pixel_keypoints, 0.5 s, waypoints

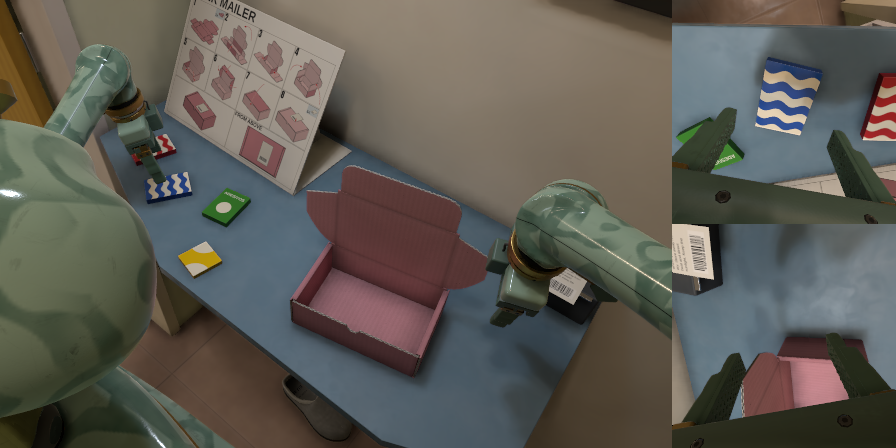R 233 92 721, 1 45 89, -32 85 -43, 75. L -348 -121 1015, 14 63 77, -32 -70 64, 84. Base. Camera 761, 3 -67 -74

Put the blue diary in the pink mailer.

R695547501 L306374551328418543334464551
